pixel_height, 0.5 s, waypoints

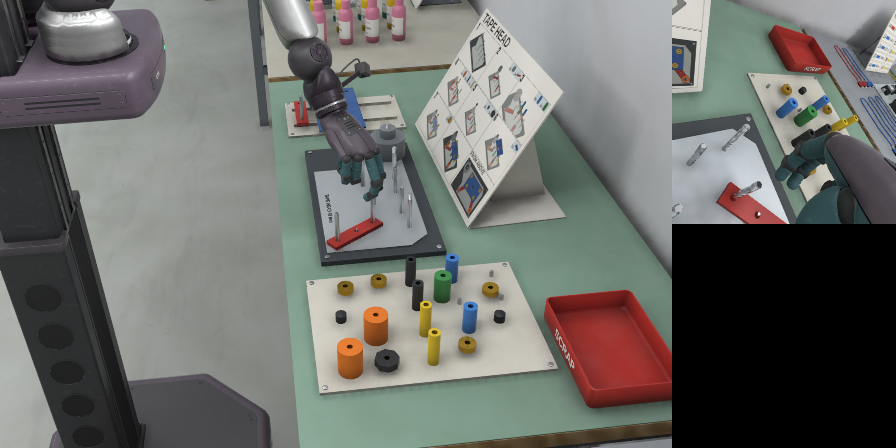R 14 743 1179, -5 100 -2, 67 2 -74, 50, tips 15 14 124, 23 79 125, 6 79 125, -10 41 63, -22 40 59. Base. Camera 845, -2 57 82, 100 3 0

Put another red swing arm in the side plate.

R328122124503457499501t500499500m500500500r500499503l500500500 B500500500
